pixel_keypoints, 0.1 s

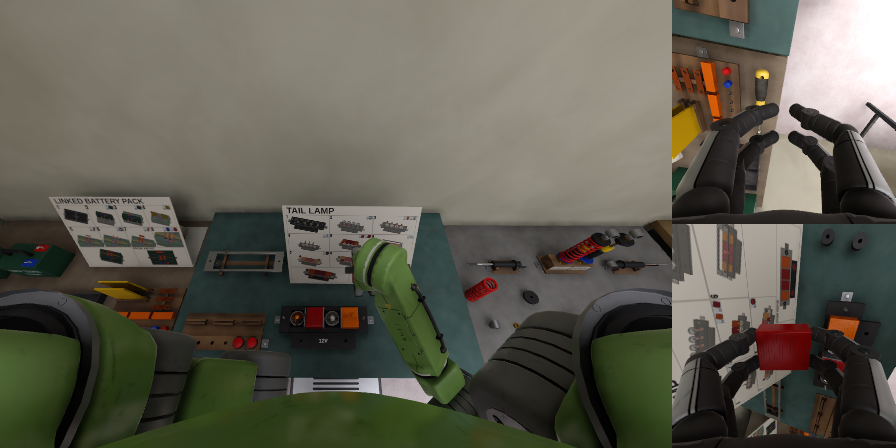R 71 130 631, -2 24 97, 5 97 -24, 53, tips 19 -35 146, 18 35 146, -18 34 146, -18 -35 146. L -587 387 575, -15 54 83, 14 84 -52, 10, tips 18 13 146, 18 -13 146, -18 -13 146, -18 13 146. Base. Head 0 57. Camera 817, 0 -55 -84

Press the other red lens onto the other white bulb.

R515589551511582536512614530t500528491i500460485m500461485r500540485 L224732500263738504266723497t500500500i500500500m500501500r500500500 B500500500 E500499
